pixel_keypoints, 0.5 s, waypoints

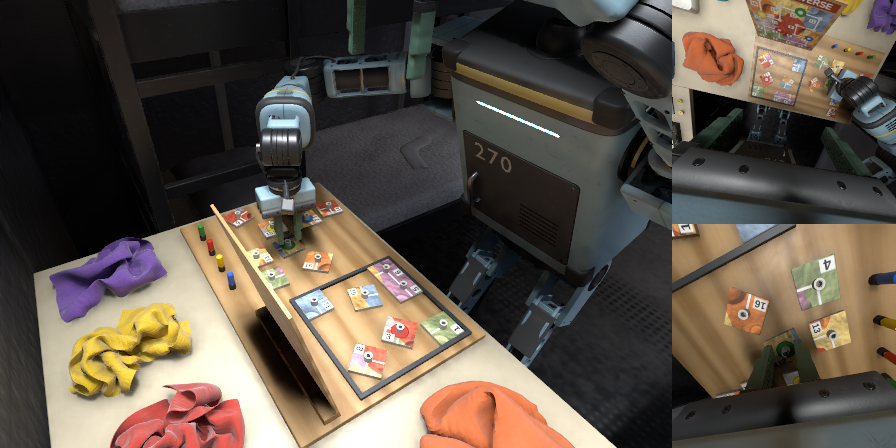R -100 25 913, 0 80 60, -92 23 -31, 28. L 61 -212 540, -1 79 61, -54 -51 67, 110. Base. Camera 637, 1 -79 -61

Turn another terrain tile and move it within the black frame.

R446444524460509525440519519 L555109499
